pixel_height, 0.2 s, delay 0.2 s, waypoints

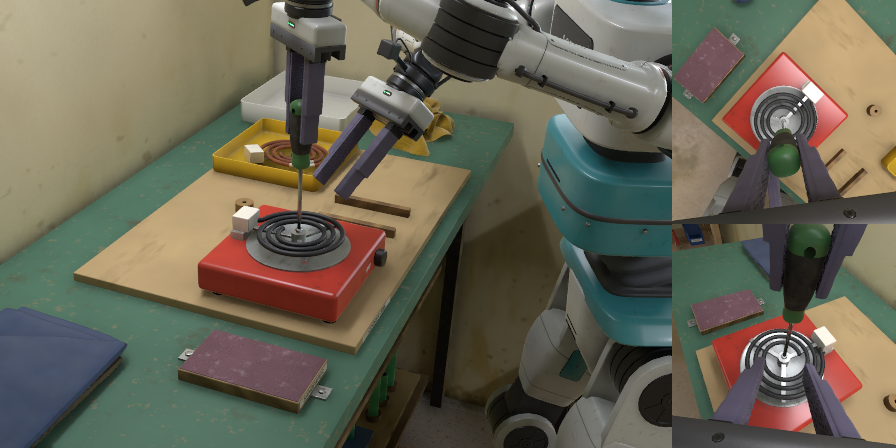R 19 549 1191, -59 71 -38, -54 0 84, 50. L -30 456 1160, -3 100 -1, -50 -1 87, 33. Base. Camera 714, 2 46 89, 100 -4 0

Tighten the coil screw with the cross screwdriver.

R332181164 L301123267500504500468 B500500500
